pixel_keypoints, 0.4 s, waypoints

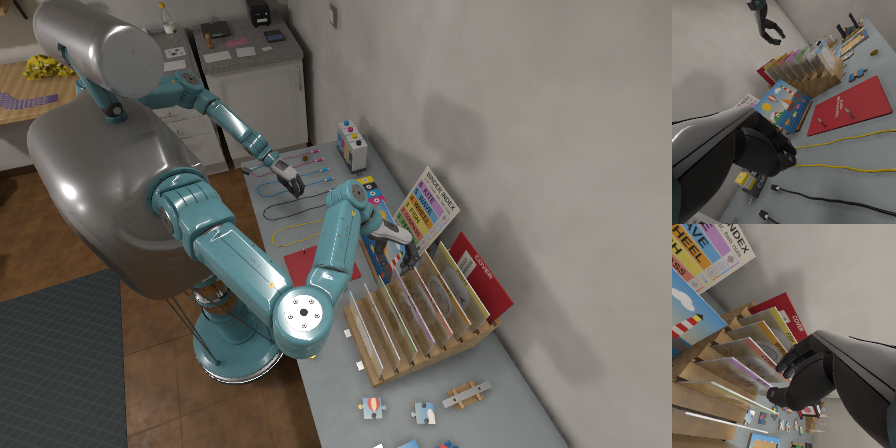R 143 101 802, 9 87 48, 100 -9 -1, 26, tips 15 26 124, 21 67 125, 4 68 126. L -141 -107 1194, 31 71 63, -80 -16 58, 0, tips 15 -41 124, 21 -51 125, 4 -49 125. Base. Camera 1020, 1 -59 -80

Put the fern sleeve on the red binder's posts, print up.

R565508518544558543563551560t500500500i500500500m500500499 L447414500t501496499i500503499m500500500 B500500500
